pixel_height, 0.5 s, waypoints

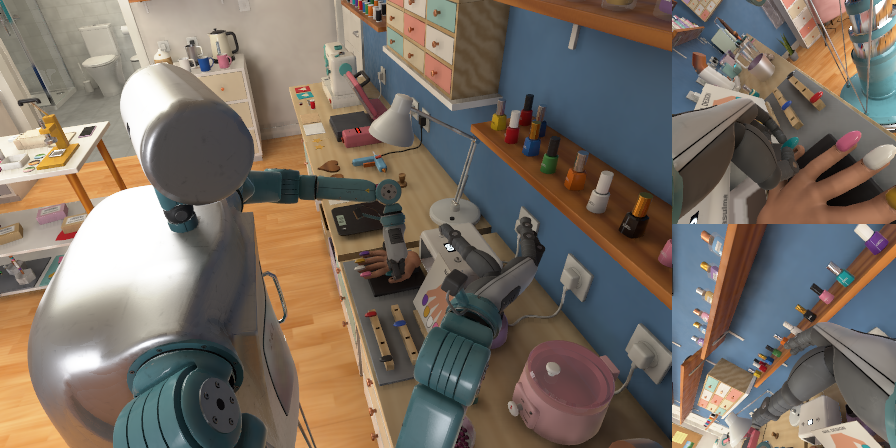R 185 380 484, -7 -14 99, 99 9 9, 96, tips 15 -12 123, 21 106 124, 4 106 125. L 87 787 832, -1 100 1, -18 -1 98, 3, tips 18 -34 106, 18 -58 108, 7 -45 64. Base. Camera 863, -5 59 81, 100 9 0

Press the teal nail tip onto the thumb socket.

R485228482 L392276064500500500497t500496498i500504498m500500500 B500500500
